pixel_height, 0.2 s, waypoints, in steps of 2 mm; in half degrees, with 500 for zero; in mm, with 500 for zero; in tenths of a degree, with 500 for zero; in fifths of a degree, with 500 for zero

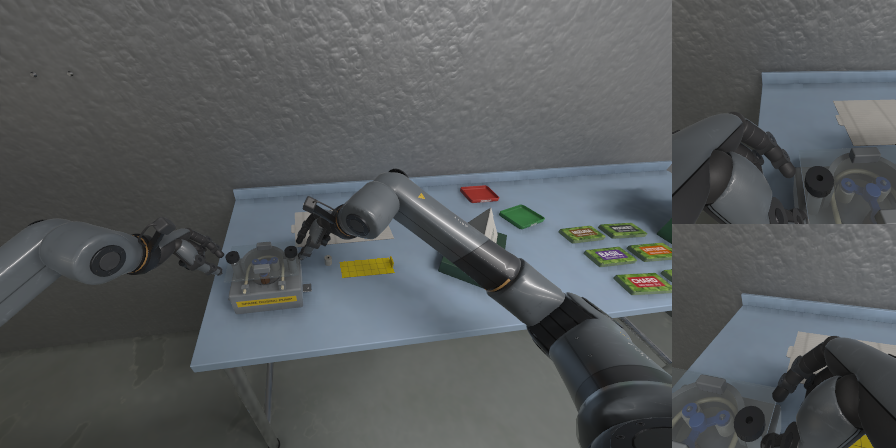R -71 422 440, -55 83 -10, -5 8 100, 17, tips 16 23 124, 26 69 125, 6 44 75, -13 40 66. L -254 424 394, 55 82 15, 38 -9 -92, 17, tips 17 -23 124, 26 -70 125, 6 -44 75, -13 -40 67. Base. Head -14 39. Camera 1406, 0 63 78, 100 0 0

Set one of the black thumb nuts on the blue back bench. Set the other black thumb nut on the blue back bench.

R303245492500500500499i500500500m500500500r500500499 L214261491500500500501t500500500i500500500m500500500r500500500 E504500
